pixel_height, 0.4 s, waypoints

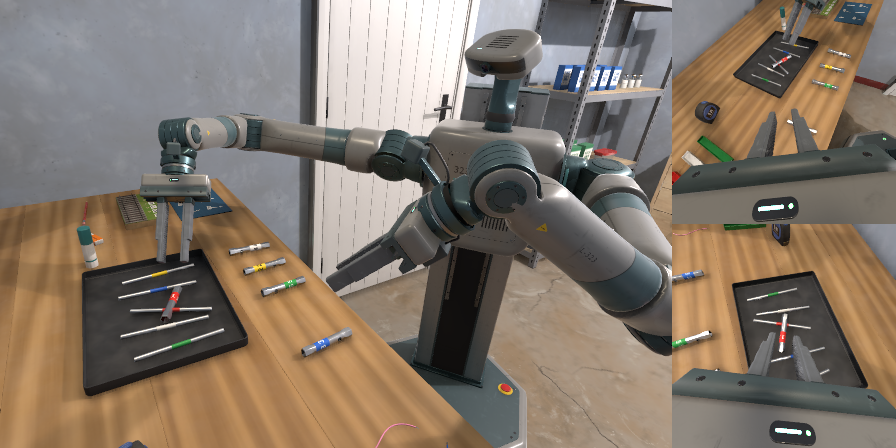R -305 421 701, 6 78 -62, -99 0 -11, 32. L 23 325 506, -66 70 28, 39 0 92, 28. Camera 509, 2 43 90, 100 -4 0

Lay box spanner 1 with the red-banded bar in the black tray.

R174226131500500500500 L341274184500500500500
